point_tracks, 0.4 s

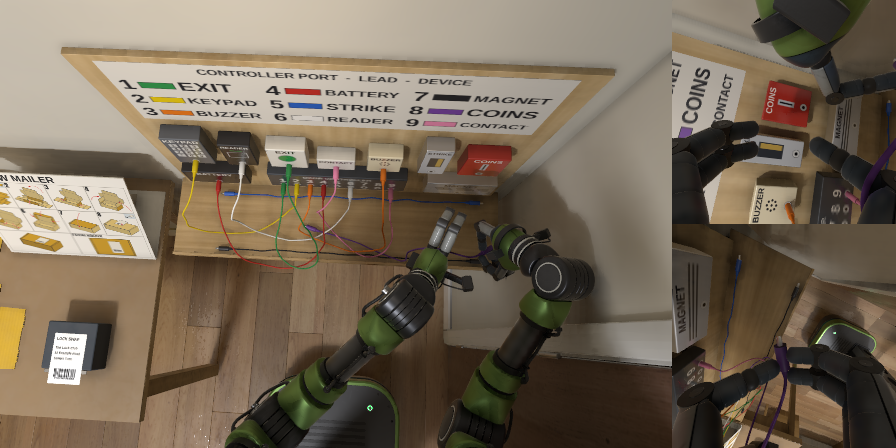R 310 60 1050, -17 15 97, 42 90 -7, 5, tips 0 -12 129, 12 11 130, -12 10 130. L 232 -11 962, 50 -81 31, 10 41 91, 48, tips 0 33 129, 12 -32 131, -12 -32 130. Base. Camera 1268, -2 -22 -98
0: (511.0, 245.5, 0.933)
1: (479.3, 246.1, 1.050)
2: (484.6, 257.1, 1.049)
3: (0.000, -0.012, 0.129)
4: (0.012, 0.011, 0.130)
5: (-0.012, 0.010, 0.130)
10: (427.9, 269.6, 0.924)
11: (453.2, 224.7, 0.992)
12: (457.3, 209.8, 0.931)
13: (0.000, 0.033, 0.129)
14: (0.012, -0.032, 0.131)
15: (-0.012, -0.032, 0.130)
base: (0.000, 0.000, 0.000)

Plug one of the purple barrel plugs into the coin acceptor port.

0: (511.0, 245.5, 0.933)
1: (479.1, 245.6, 1.051)
2: (484.9, 257.5, 1.049)
3: (0.000, -0.014, 0.129)
4: (0.012, 0.012, 0.130)
5: (-0.012, 0.011, 0.130)
10: (427.9, 269.5, 0.924)
11: (453.2, 224.7, 0.992)
12: (457.3, 209.8, 0.931)
13: (0.000, 0.033, 0.130)
15: (-0.012, -0.032, 0.131)
